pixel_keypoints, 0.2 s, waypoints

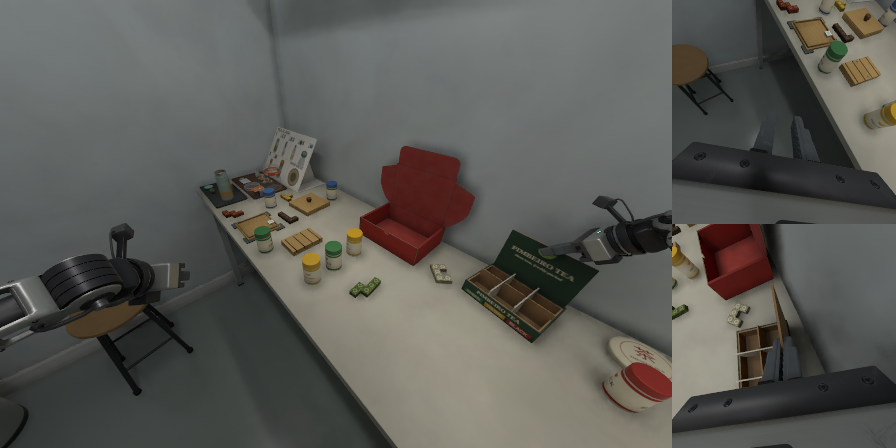R 556 71 587, -34 29 90, 87 -27 42, 2. L -360 119 507, -10 19 98, 99 -7 11, 22. Base. Camera 1359, 0 -83 -56

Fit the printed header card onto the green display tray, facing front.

R772528510706545511709542505 L300581499350575499331578499
